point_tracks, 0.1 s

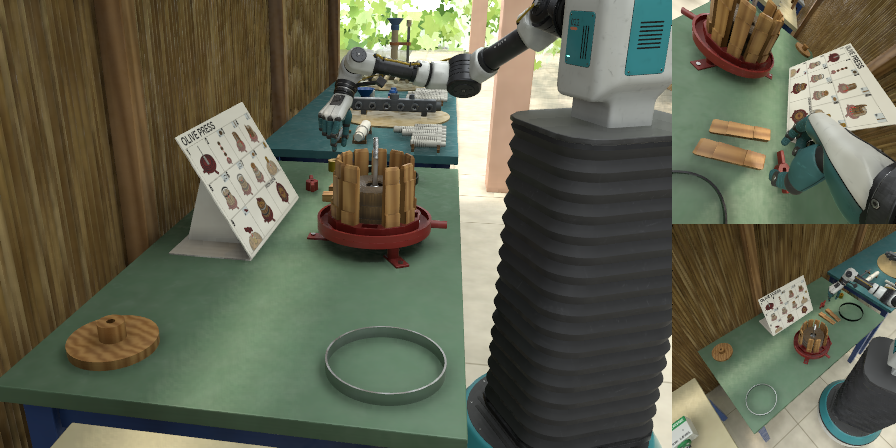R 9 -224 1754, 0 94 35, -46 31 -83, 26, tips 15 18 124, 15 75 126, 6 43 74, -10 40 66, -21 39 59. Base. Camera 560, 0 -93 -36
0: (338.4, 100.5, 1.711)
1: (341.9, 141.7, 1.773)
2: (334.4, 145.1, 1.735)
3: (0.015, 0.018, 0.124)
4: (0.015, 0.075, 0.126)
5: (0.006, 0.043, 0.074)
6: (-0.010, 0.040, 0.066)
7: (-0.021, 0.039, 0.059)
base: (0.000, 0.000, 0.000)

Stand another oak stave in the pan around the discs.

0: (341.5, 112.4, 1.700)
1: (344.0, 153.2, 1.764)
2: (339.1, 157.2, 1.723)
4: (0.015, 0.076, 0.126)
7: (-0.021, 0.039, 0.060)
